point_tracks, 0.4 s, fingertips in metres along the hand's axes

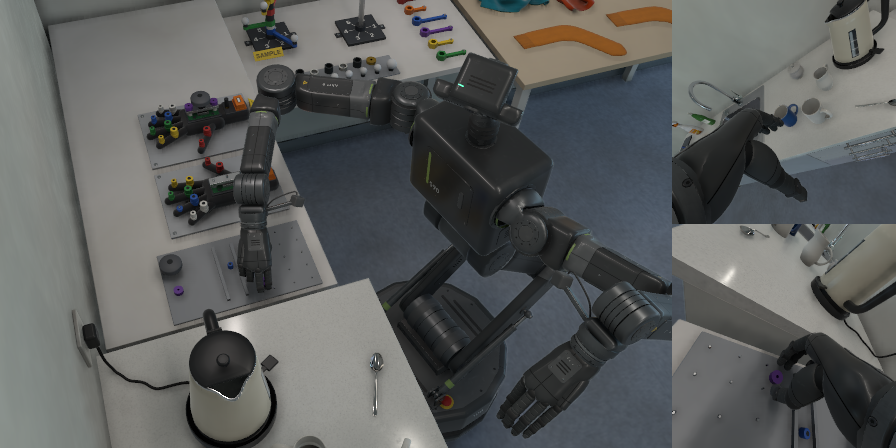R -170 126 1635, -3 64 77, 9 77 -63, 32, tips 15 23 125, 23 70 126, 6 70 126, -10 41 66, -21 39 60. L 319 283 1132, -4 62 79, 83 -42 37, 96, tips 15 12 123, 21 -106 124, 4 -106 125, -13 -107 122, -28 -104 102. Base. Camera 2250, 4 -62 -78
0: (260.4, 245.2, 1.543)
1: (262.7, 267.4, 1.652)
2: (263.3, 285.4, 1.619)
3 thumb: (0.015, 0.023, 0.125)
4 index: (0.023, 0.070, 0.126)
5 middle: (0.006, 0.070, 0.126)
6 ring: (-0.010, 0.041, 0.066)
7 little: (-0.021, 0.039, 0.060)
10: (551.2, 363.1, 1.038)
11: (556.0, 379.1, 1.153)
12: (504.1, 415.4, 1.111)
13 thumb: (0.015, 0.012, 0.123)
14 index: (0.021, -0.106, 0.124)
15 middle: (0.004, -0.106, 0.125)
16 ring: (-0.013, -0.107, 0.122)
17 little: (-0.028, -0.104, 0.102)
base: (0.000, 0.000, 0.000)

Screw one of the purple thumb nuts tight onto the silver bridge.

0: (260.5, 248.5, 1.552)
1: (262.9, 270.3, 1.661)
2: (263.4, 288.4, 1.628)
3 thumb: (0.014, 0.023, 0.125)
7 little: (-0.021, 0.039, 0.059)
10: (551.1, 363.1, 1.038)
11: (555.9, 379.2, 1.153)
12: (504.0, 415.4, 1.111)
